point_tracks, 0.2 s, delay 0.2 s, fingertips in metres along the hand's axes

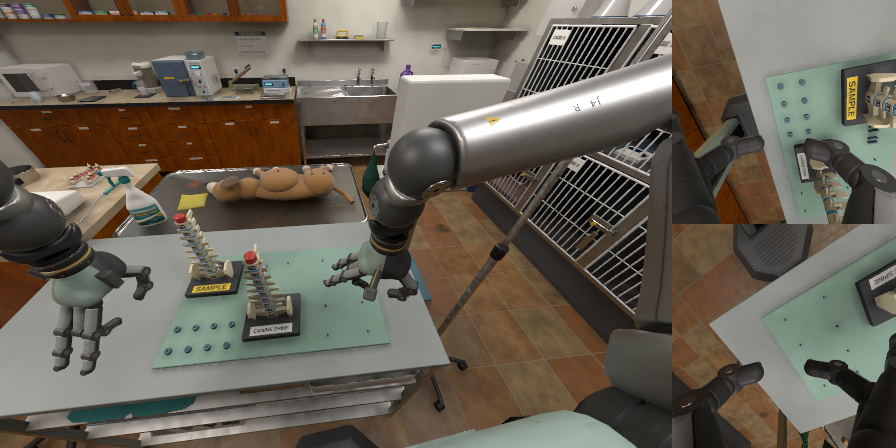R 87 142 472, 1 75 66, -94 -22 26, 38, tips 0 -29 129, 23 103 129, 0 27 131, -23 102 129. L -406 171 443, 0 75 66, 16 -66 74, 37, tips 0 28 129, 23 -103 129, 0 -27 131, -23 -100 131. Base. Camera 635, 0 -74 -67
0: (384.4, 252.7, 0.393)
1: (390.4, 294.7, 0.464)
2: (363.0, 286.3, 0.480)
3 thumb: (0.000, -0.029, 0.129)
4 index: (0.023, 0.103, 0.129)
5 middle: (0.000, 0.027, 0.131)
6 ring: (-0.023, 0.102, 0.129)
10: (84.3, 273.0, 0.363)
11: (141.2, 296.4, 0.464)
12: (117.0, 323.5, 0.422)
13 thumb: (0.000, 0.028, 0.129)
14 index: (0.023, -0.103, 0.129)
15 middle: (0.000, -0.027, 0.131)
16 ring: (-0.023, -0.100, 0.131)
base: (0.000, 0.000, 0.000)

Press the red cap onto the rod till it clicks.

done
